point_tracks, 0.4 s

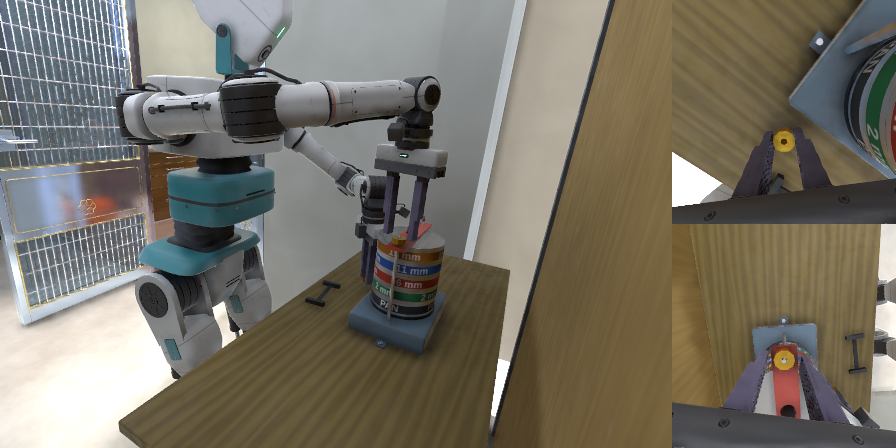R 130 14 690, -7 95 30, -75 -25 61, 44. L 89 150 968, -7 95 30, 29 31 -91, 28. Base. Camera 1224, 7 -95 -30
0: (407.3, 170.8, 0.654)
1: (413.6, 234.1, 0.670)
2: (386.0, 225.9, 0.709)
10: (370.6, 236.1, 0.932)
11: (369.3, 279.6, 0.947)
12: (363.1, 272.1, 0.990)
base: (0.000, 0.000, 0.000)

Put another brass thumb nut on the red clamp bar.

0: (405.3, 162.2, 0.647)
1: (415.6, 224.7, 0.672)
2: (383.4, 220.7, 0.690)
10: (376.0, 203.7, 0.912)
11: (374.0, 246.6, 0.940)
12: (369.0, 244.3, 0.955)
